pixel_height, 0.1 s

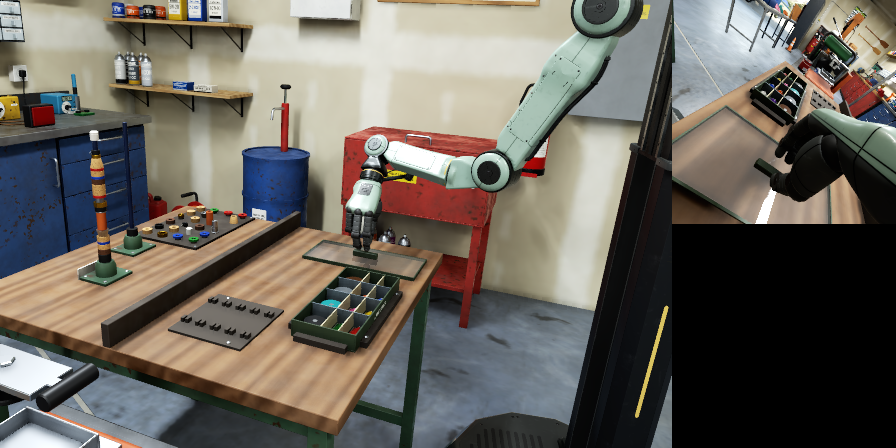R 108 507 1383, 0 100 0, -38 0 -93, 25, tips 20 34 149, 31 78 150, 8 79 150, -14 48 79. Base. Camera 562, 2 32 95, 100 -5 0

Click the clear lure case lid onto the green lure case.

R364247038500500501499t500501500i500499500m500500500r500500501 B500500500
